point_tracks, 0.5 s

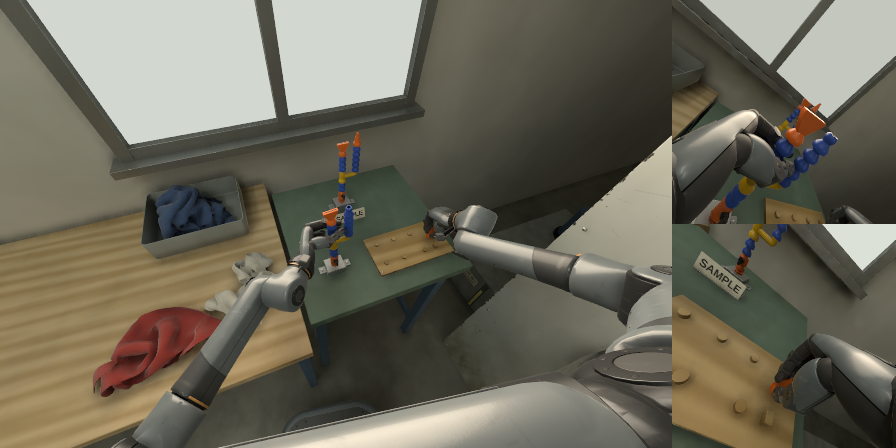R 317 27 874, 1 57 82, -25 -79 56, 6, tips 17 35 123, 24 55 123, 6 59 124, -13 40 65. L 5 13 695, 85 -28 45, 50 67 -54, 3, tips 17 -37 123, 24 -58 125, 6 -57 124, -13 -40 64. Base. Head -10 51. Camera 1543, 0 -63 -78
0: (441.3, 208.8, 0.776)
1: (431.6, 234.2, 0.867)
2: (428.1, 227.9, 0.881)
3: (0.017, 0.035, 0.123)
4: (0.024, 0.055, 0.123)
5: (0.006, 0.059, 0.124)
6: (-0.013, 0.040, 0.065)
10: (295.5, 242.0, 0.641)
11: (339.3, 231.0, 0.689)
12: (334.8, 225.0, 0.701)
13: (0.017, -0.037, 0.123)
14: (0.024, -0.058, 0.125)
15: (0.006, -0.057, 0.124)
16: (-0.013, -0.040, 0.064)
base: (0.000, 0.000, 0.000)
head: (-0.175, 0.888)

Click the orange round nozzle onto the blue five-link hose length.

0: (428.8, 195.6, 0.703)
1: (419.2, 224.1, 0.795)
2: (416.4, 219.0, 0.807)
3: (0.018, 0.046, 0.119)
4: (0.024, 0.050, 0.121)
5: (0.006, 0.051, 0.121)
6: (-0.013, 0.040, 0.059)
10: (295.5, 242.1, 0.641)
11: (339.1, 230.9, 0.689)
12: (334.9, 225.2, 0.701)
13: (0.017, -0.038, 0.123)
14: (0.024, -0.056, 0.124)
15: (0.006, -0.056, 0.124)
head: (-0.178, 0.888)
